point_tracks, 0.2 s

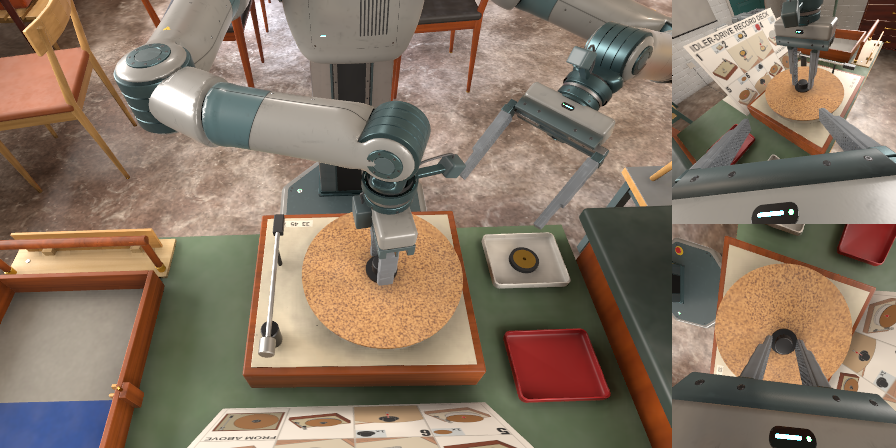R 73 63 690, 3 60 80, 14 79 -60, 44. L 258 -46 669, -59 79 15, -67 -58 46, 128. Base. Camera 1514, -4 -60 -80
0: (385.3, 216.6, 0.594)
1: (376.8, 246.1, 0.709)
2: (385.0, 279.8, 0.671)
10: (552.6, 129.5, 0.651)
11: (462.7, 168.3, 0.703)
12: (543.5, 221.2, 0.635)
base: (0.000, 0.000, 0.000)

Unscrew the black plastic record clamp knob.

0: (385.8, 216.8, 0.594)
1: (389.4, 247.7, 0.706)
2: (372.0, 277.9, 0.674)
10: (552.6, 129.5, 0.651)
11: (462.7, 168.3, 0.703)
12: (543.6, 221.2, 0.635)
